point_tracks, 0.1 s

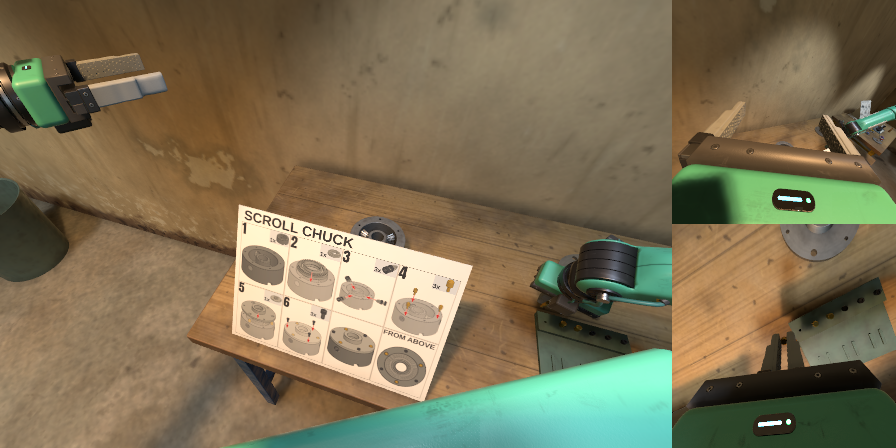R 440 158 653, 18 43 88, 81 45 -38, 9. L -248 -194 402, 80 -41 44, 60 51 -61, 110. Base. Camera 690, 0 -65 -76
0: (576.4, 284.3, 0.547)
1: (539.9, 295.5, 0.658)
2: (555.0, 303.1, 0.647)
10: (25.2, 92.8, 0.349)
11: (153.8, 83.5, 0.362)
12: (130.5, 61.2, 0.441)
base: (0.000, 0.000, 0.000)

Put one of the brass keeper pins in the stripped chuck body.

0: (551.8, 266.4, 0.553)
1: (519.7, 281.7, 0.663)
2: (529.9, 286.0, 0.657)
10: (25.8, 92.9, 0.349)
11: (154.1, 83.5, 0.363)
12: (130.8, 61.2, 0.442)
